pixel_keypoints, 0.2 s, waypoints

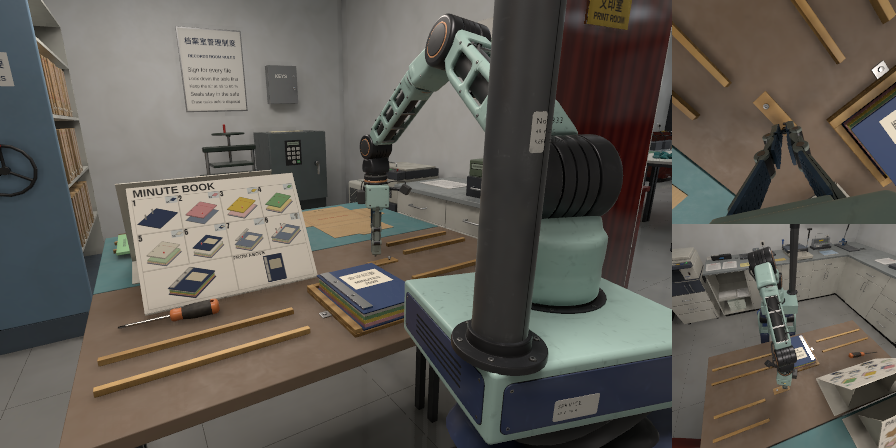R 114 65 1088, 3 96 26, 2 26 -96, 9. Base. Camera 411, -3 -96 -27

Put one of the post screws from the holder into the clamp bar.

R539470488537530485539534493
